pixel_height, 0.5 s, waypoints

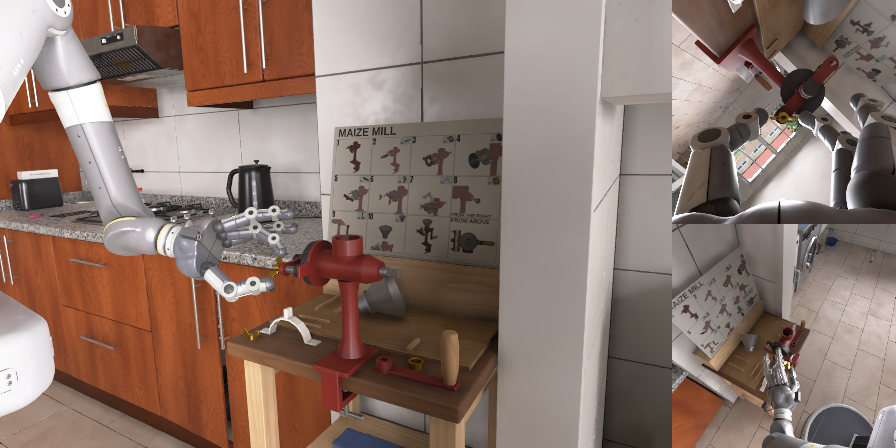R -128 217 818, 95 24 -19, 30 -76 58, 41, tips 0 -34 176, 30 94 176, 0 31 178, -30 94 176. Base. Camera 389, -1 18 98, 100 4 0

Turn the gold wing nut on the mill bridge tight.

R271272156494519496502t500499500i500527484m500501500r500527484 B500500500
